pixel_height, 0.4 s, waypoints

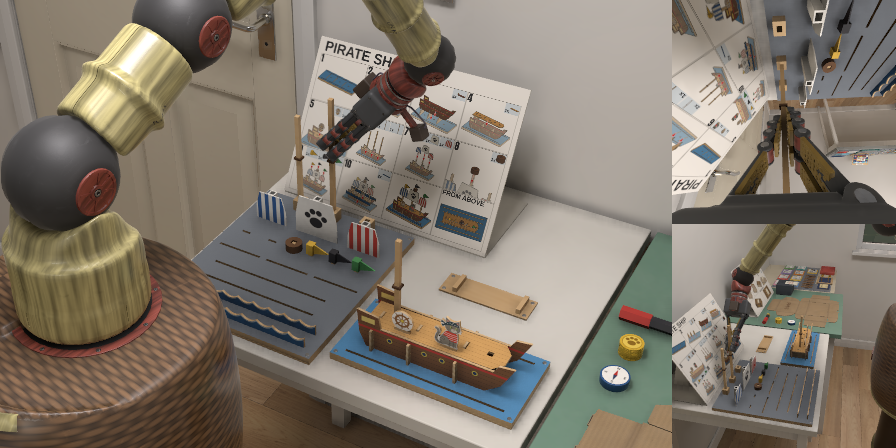R -21 1043 1653, -55 77 33, -51 0 -86, 7. Base. Camera 1207, -1 59 81, 100 2 0

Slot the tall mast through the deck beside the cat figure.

R341125220500500500493 B500500500
